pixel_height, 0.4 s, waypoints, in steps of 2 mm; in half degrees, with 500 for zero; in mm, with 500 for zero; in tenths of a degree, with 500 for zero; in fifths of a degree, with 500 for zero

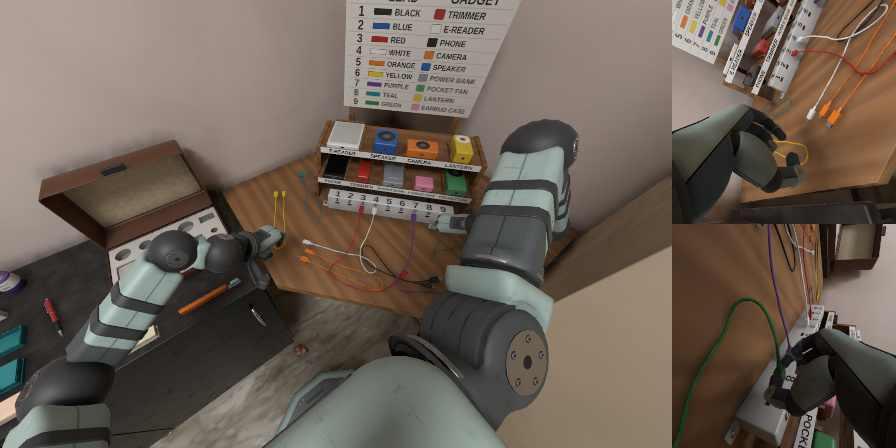R 329 585 448, 12 81 58, -98 1 19, 6, tips 15 25 91, 15 50 92, 5 38 52, -9 36 47. L -163 535 333, -7 98 17, -50 12 -86, 11, tips 14 -22 91, 14 -56 92, 6 -36 62, -9 -34 55. Base. Head -35 51. Camera 1437, 0 78 62, 100 0 0

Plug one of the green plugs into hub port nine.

R440225417504498499494t500507497i501493496m500500500r500499501 L274249451500500500501t500500500m500500499r500500500 B500500500
